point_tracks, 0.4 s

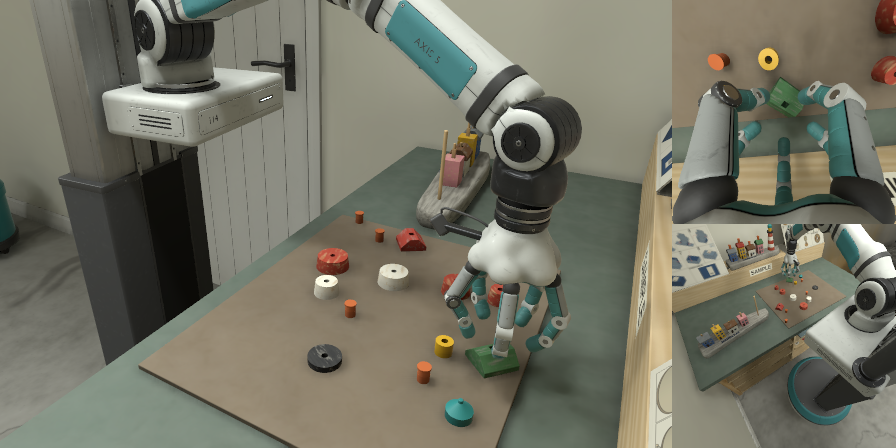R 209 131 645, 0 89 45, 100 1 -1, 64, tips 0 -40 147, 38 -12 147, 23 32 147, -23 32 147, -37 -12 147. Base. Camera 1292, 1 -90 -44
0: (515.6, 243.7, 0.591)
1: (467.2, 326.4, 0.646)
2: (533.6, 327.0, 0.645)
3: (0.000, -0.040, 0.147)
4: (0.038, -0.012, 0.147)
5: (0.023, 0.032, 0.147)
6: (-0.023, 0.032, 0.147)
7: (-0.037, -0.012, 0.147)
base: (0.000, 0.000, 0.000)

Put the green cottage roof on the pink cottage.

0: (510.7, 268.6, 0.606)
1: (468.0, 347.5, 0.661)
2: (524.8, 347.9, 0.660)
3: (0.000, -0.034, 0.147)
4: (0.033, -0.011, 0.147)
5: (0.020, 0.028, 0.147)
6: (-0.020, 0.028, 0.147)
7: (-0.032, -0.010, 0.147)
